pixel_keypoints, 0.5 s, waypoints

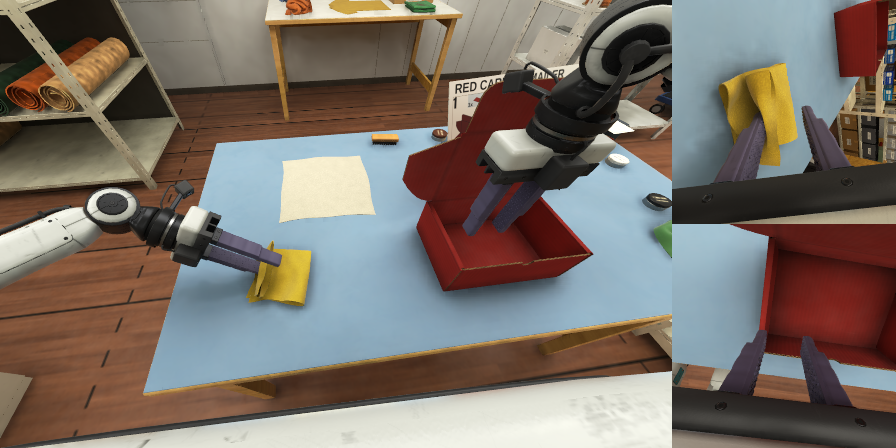R 254 1 414, 0 62 78, 99 -10 9, 44. L -135 82 493, 82 39 42, 57 -49 -66, 46. Base. Head -6 52. Camera 487, 0 -62 -78

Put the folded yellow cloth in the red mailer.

R692415496 L369523484438549498422568502 B500500500
